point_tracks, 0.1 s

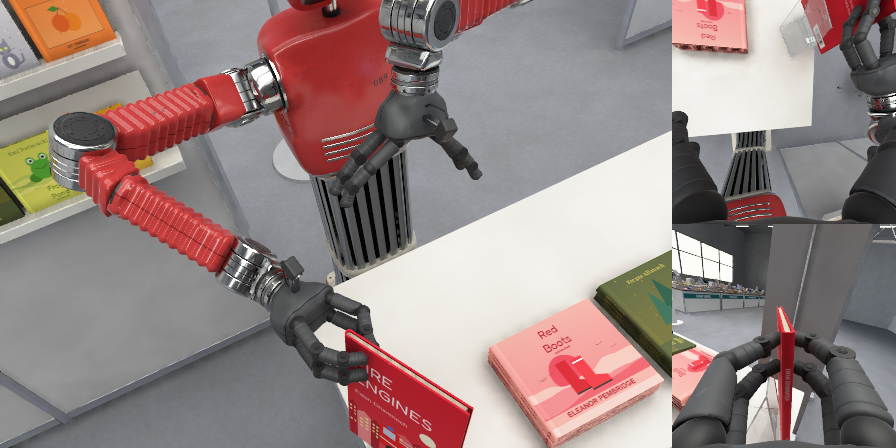R 36 167 637, 72 44 -54, -70 49 -53, 4, tips 19 -8 145, 18 11 146, -18 10 145, -18 -10 145. L 101 -49 736, 1 83 55, -93 21 -30, 126, tips 18 101 127, 18 -102 128, -18 -101 129, -18 102 129. Camera 842, -16 -64 -75
0: (298.2, 306.6, 0.702)
1: (370.0, 351.7, 0.644)
2: (357.3, 363.7, 0.631)
3: (0.019, -0.008, 0.145)
4: (0.018, 0.011, 0.146)
5: (-0.018, 0.010, 0.145)
6: (-0.018, -0.010, 0.145)
10: (411.4, 109.2, 0.670)
11: (359.1, 199.4, 0.714)
12: (449.4, 179.6, 0.758)
13: (0.018, 0.101, 0.127)
14: (0.018, -0.102, 0.128)
15: (-0.018, -0.101, 0.129)
16: (-0.018, 0.102, 0.129)

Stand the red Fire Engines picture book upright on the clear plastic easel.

0: (301.2, 305.4, 0.707)
1: (371.1, 351.4, 0.646)
2: (360.4, 361.2, 0.636)
3: (0.019, 0.021, 0.125)
4: (0.018, -0.033, 0.110)
5: (-0.018, -0.033, 0.112)
6: (-0.018, 0.032, 0.114)
10: (411.3, 109.0, 0.670)
11: (359.1, 199.2, 0.714)
12: (449.3, 179.4, 0.758)
14: (0.018, -0.103, 0.128)
15: (-0.018, -0.102, 0.128)
16: (-0.018, 0.102, 0.128)
